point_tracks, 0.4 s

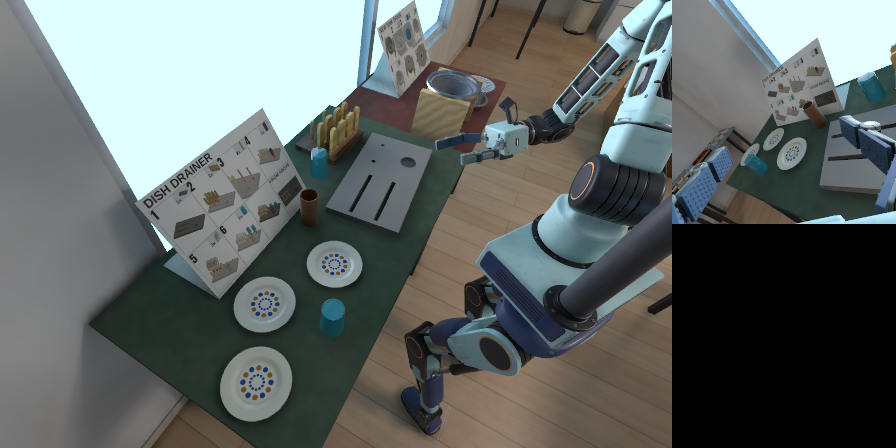R 280 -179 870, -97 25 -2, -13 -43 89, 138. Base. Camera 796, 4 -64 -77
0: (492.7, 139.7, 0.872)
1: (460.9, 159.9, 0.799)
2: (434.6, 144.3, 0.941)
base: (0.000, 0.000, 0.000)

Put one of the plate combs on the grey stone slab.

0: (492.8, 139.7, 0.872)
1: (461.1, 159.8, 0.799)
2: (434.7, 144.3, 0.941)
base: (0.097, -0.062, 0.000)
